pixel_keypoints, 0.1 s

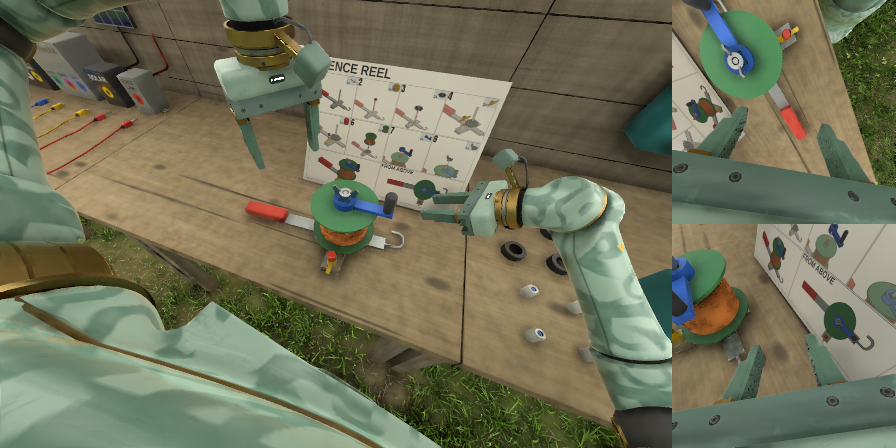R 210 -37 484, -63 -7 78, 64 -62 46, 48. L -76 -114 347, 1 60 80, -87 40 -29, 80. Base. Camera 454, 0 -60 -80

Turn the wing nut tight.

done
